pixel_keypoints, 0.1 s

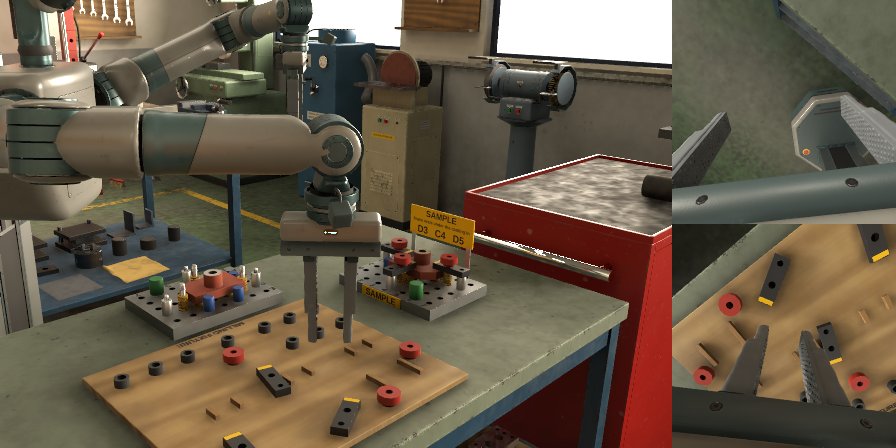R -8 147 929, -1 95 31, -100 -2 1, 36. L -99 -252 1653, -1 95 31, -2 31 -95, 128. Base. Camera 540, 1 -95 -31

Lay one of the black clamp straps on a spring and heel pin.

R507568460526698454485691466 L458270500456353500461338500 B500500500
